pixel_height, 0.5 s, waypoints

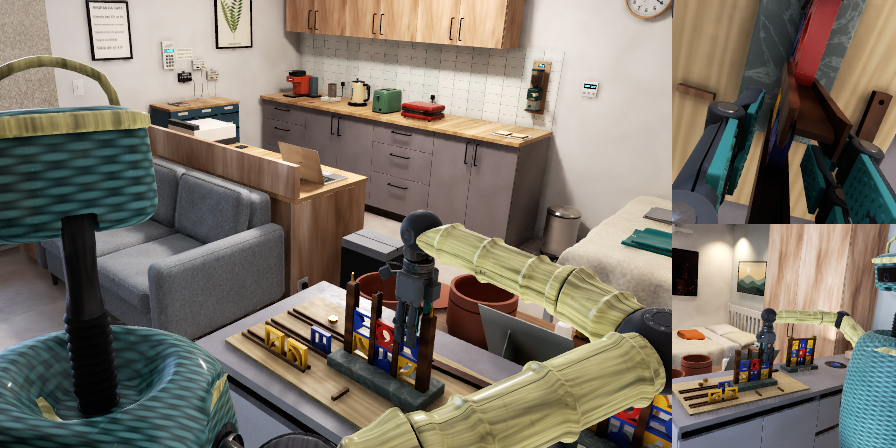R 186 651 1070, 0 100 0, 68 0 74, 40. Base. Camera 821, 1 36 93, 100 -4 0

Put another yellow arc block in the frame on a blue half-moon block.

R413310219500500500500 B500500500
